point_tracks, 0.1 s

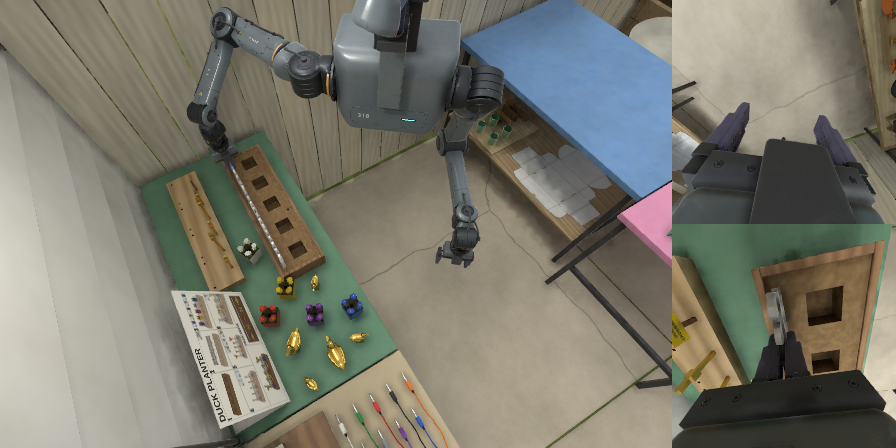R -421 -234 1513, 6 46 89, 87 -46 18, 11. L 437 141 1427, 6 46 88, -98 -14 14, 94. Base. Camera 2117, -6 -46 -89
0: (220.2, 145.6, 1.407)
1: (226.6, 166.4, 1.510)
2: (233.7, 163.1, 1.516)
10: (457.9, 247.5, 1.321)
11: (435.3, 258.0, 1.435)
12: (466.1, 262.7, 1.419)
base: (0.000, 0.000, 0.000)

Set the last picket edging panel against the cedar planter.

0: (220.2, 145.5, 1.407)
1: (224.3, 167.5, 1.508)
2: (235.8, 162.1, 1.517)
10: (457.8, 247.5, 1.321)
11: (435.2, 258.0, 1.435)
12: (466.0, 262.6, 1.419)
